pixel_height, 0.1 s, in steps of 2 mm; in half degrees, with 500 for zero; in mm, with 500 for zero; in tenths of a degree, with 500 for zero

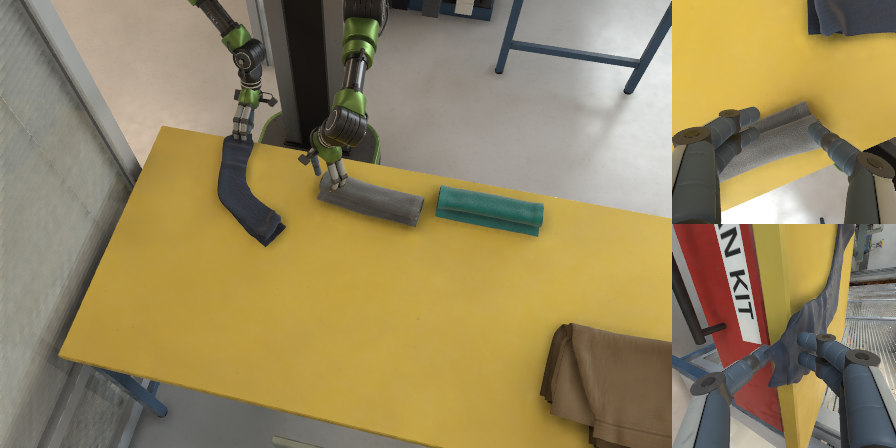R -323 1530 1119, -20 50 -84, -12 -87 -49, 23, tips 0 -19 145, 12 21 146, -12 21 147. L -72 1395 884, -5 98 -20, -63 13 77, 49, tips 0 33 145, 12 -33 146, -12 -33 146. Base. Camera 2328, -3 88 47, 100 3 0

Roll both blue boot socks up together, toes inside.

R241135400500500500491t500505500i500495500m500494500 L325177466t500500500i500500500m500500500
